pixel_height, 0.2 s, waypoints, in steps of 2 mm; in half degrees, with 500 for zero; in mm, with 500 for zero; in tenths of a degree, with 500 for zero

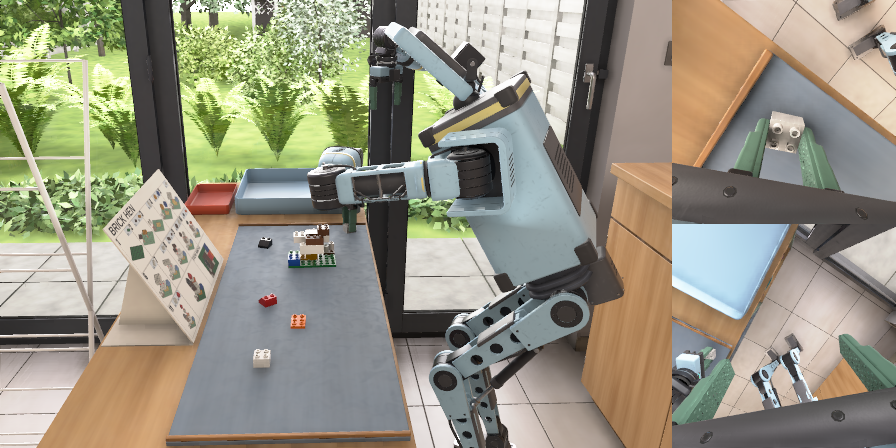R 164 335 1953, 0 100 0, 70 0 71, 110. L 41 657 1671, 1 100 0, 41 0 -91, 31. Base. Camera 1446, 0 36 93, 100 0 0

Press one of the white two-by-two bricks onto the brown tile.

R385103555500499501500 L348220402500499500490 B500500500
